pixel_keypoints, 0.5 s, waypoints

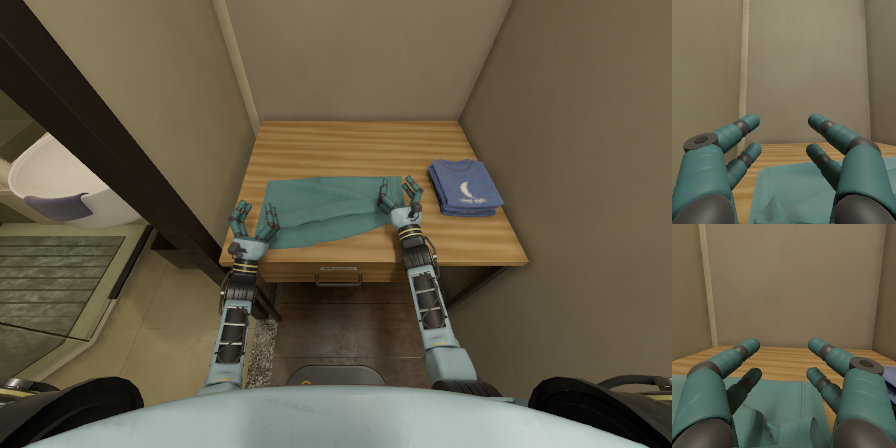R 170 -110 682, -15 -91 39, 99 -12 9, 49, tips 19 -33 131, 19 33 131, -19 33 131, -19 -33 131. L -205 -41 629, 14 -98 17, 99 13 -9, 49, tips 19 33 131, 19 -33 131, -19 -33 131, -19 34 131. Base. Head 0 55. Camera 779, 0 -57 -82

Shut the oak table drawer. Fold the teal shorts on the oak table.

R594555312561495363586488367t500500500i500500500m500500500r500500500 L381612285420538354389529361t500500500i500500500m500500500r500500500 B500500500
